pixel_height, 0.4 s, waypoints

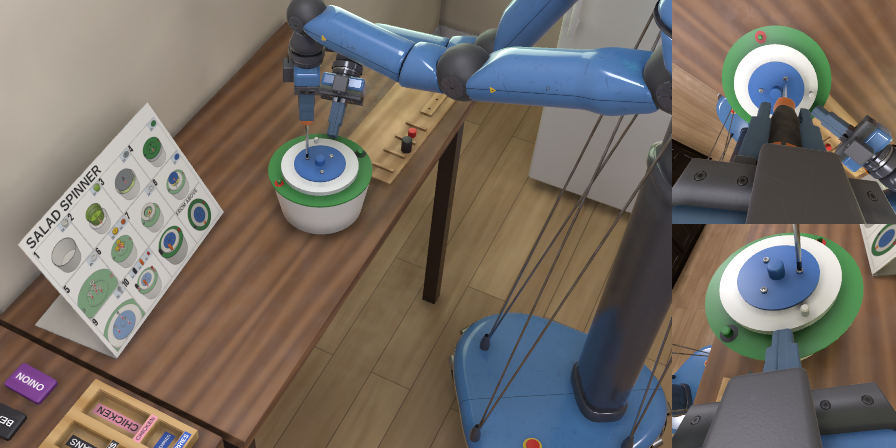R -3 1326 1479, -22 57 -79, -97 -1 26, 0. L -56 1184 1389, -3 100 1, -3 -1 100, 30. Base. Camera 1458, 0 74 67, 100 0 0

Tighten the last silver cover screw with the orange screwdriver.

R332132127501500499501 L305109270498595501471 B500500500
